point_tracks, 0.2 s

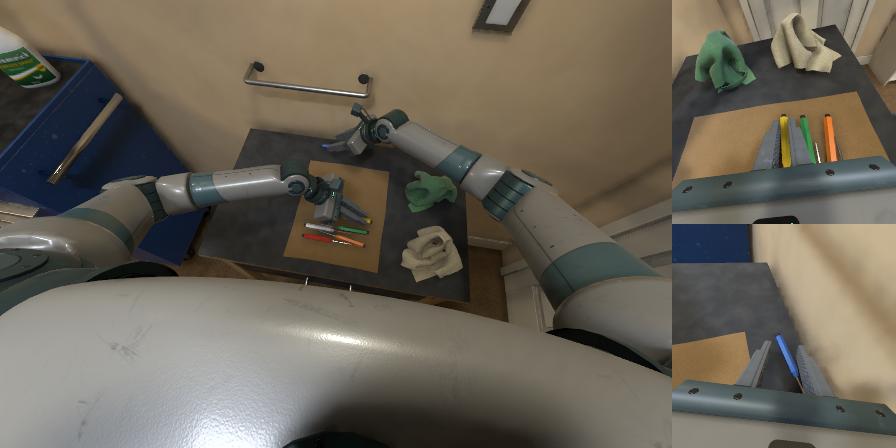R -3 -283 861, -58 -10 81, 55 -78 30, 46. L 81 -17 757, 70 37 62, -17 92 -36, 14. Base. Camera 1471, 0 -41 -91
0: (356.8, 135.4, 0.765)
1: (329.0, 148.3, 0.852)
2: (339.4, 135.4, 0.871)
10: (334.0, 200.9, 0.683)
11: (360.7, 222.6, 0.750)
12: (362.1, 212.3, 0.763)
base: (0.000, 0.000, 0.000)

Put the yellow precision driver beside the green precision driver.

0: (356.7, 135.3, 0.765)
1: (328.9, 148.3, 0.852)
2: (339.3, 135.4, 0.871)
10: (333.9, 202.7, 0.691)
11: (360.5, 222.8, 0.760)
12: (361.6, 214.8, 0.770)
